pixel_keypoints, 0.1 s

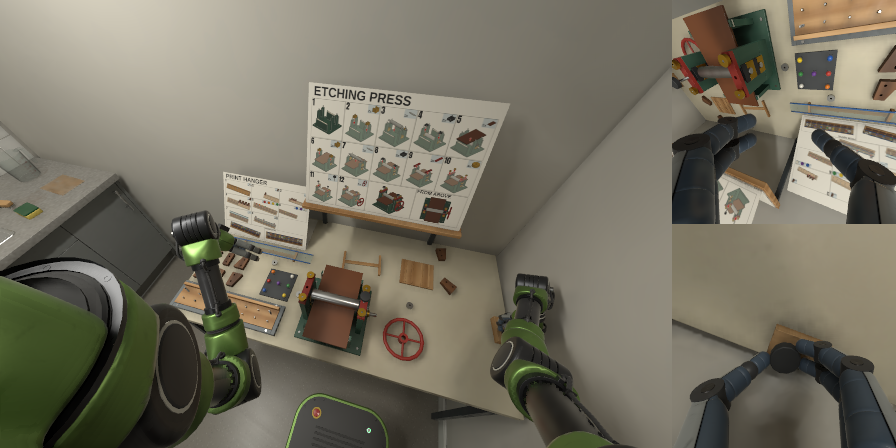R 603 383 865, 0 64 77, -25 -74 62, 28, tips 0 -23 146, 12 21 147, -12 22 147. L -276 89 785, 47 40 79, -82 -14 56, 60, tips 0 39 145, 12 -38 146, -12 -37 146. Base. Camera 1833, 0 -64 -77

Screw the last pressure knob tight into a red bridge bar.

R690645500673668506668656494t500513495i500491497m500491497 L381521500404537503422544496t500500500i500500500m500500500 B500500500
